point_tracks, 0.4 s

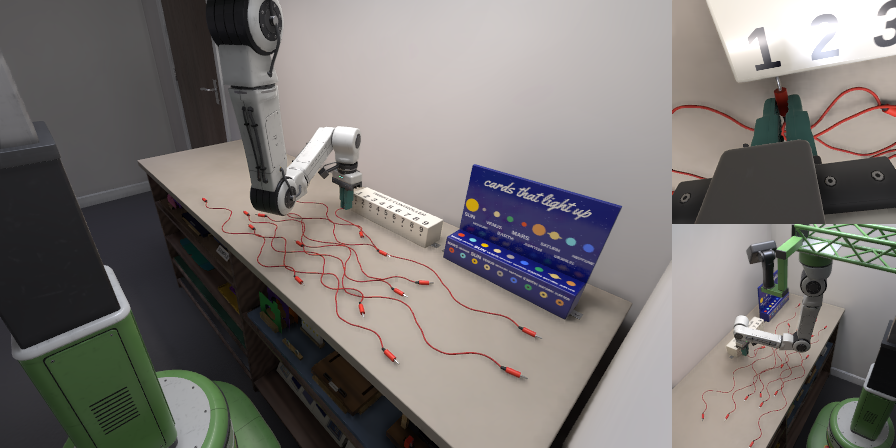R 35 -66 1180, 0 87 50, 66 38 -65, 10. Base. Camera 576, 0 -87 -50
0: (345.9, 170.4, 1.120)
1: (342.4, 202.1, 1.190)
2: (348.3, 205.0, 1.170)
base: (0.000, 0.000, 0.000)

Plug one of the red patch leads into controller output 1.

0: (348.5, 169.1, 1.127)
1: (345.8, 201.2, 1.194)
2: (349.8, 203.1, 1.181)
